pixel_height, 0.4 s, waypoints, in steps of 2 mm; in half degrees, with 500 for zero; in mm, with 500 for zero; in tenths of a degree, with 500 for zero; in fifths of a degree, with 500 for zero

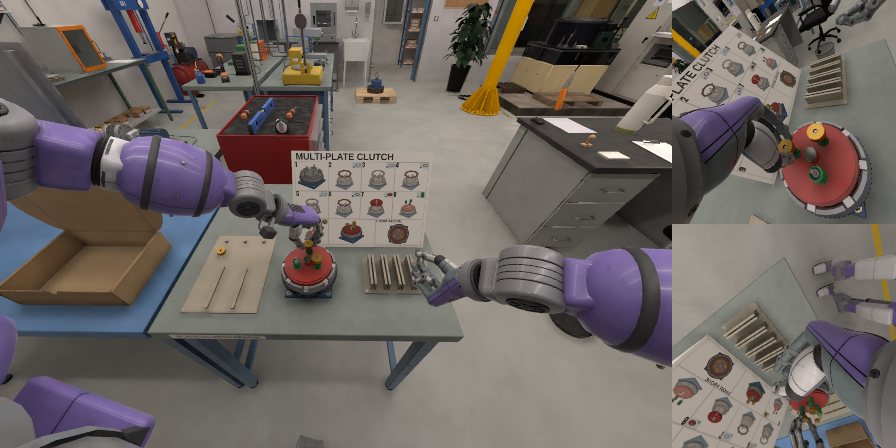R 186 417 292, -38 33 87, -3 93 -36, 14, tips 14 23 124, 24 50 125, 7 52 125, -10 43 56. L -75 456 389, 0 100 0, -83 0 -56, 17, tips 14 -31 124, 24 -62 125, 6 -63 125, -10 -42 56. Base. Head 14 45. Camera 1437, 0 70 71, 100 0 0

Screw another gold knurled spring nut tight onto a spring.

R418264510500500500501t500500500i500500501m500500500r500500500 L307242491500548500486t504473489i497514495m500512494r500499499
